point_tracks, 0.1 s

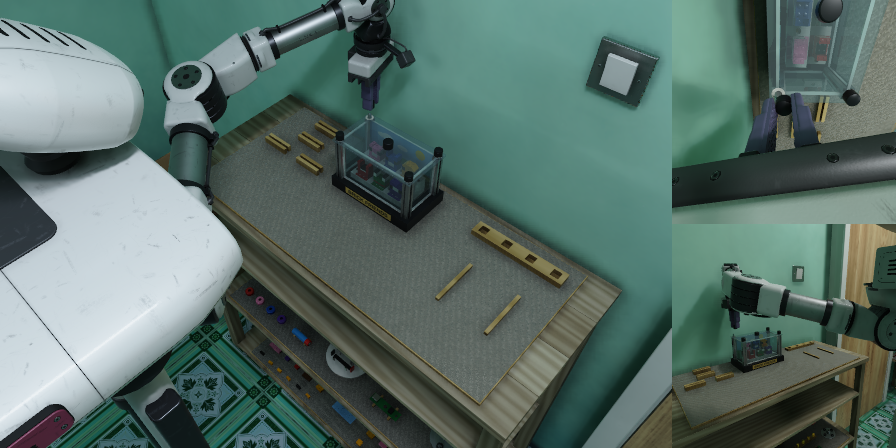R 72 -258 1223, 3 67 74, -49 66 -57, 17. Base. Camera 946, -4 -66 -75
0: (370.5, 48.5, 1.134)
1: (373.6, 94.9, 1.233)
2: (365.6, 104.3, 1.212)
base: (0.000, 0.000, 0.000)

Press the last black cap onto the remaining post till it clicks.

0: (369.5, 52.6, 1.151)
1: (370.9, 99.7, 1.247)
2: (366.6, 105.0, 1.235)
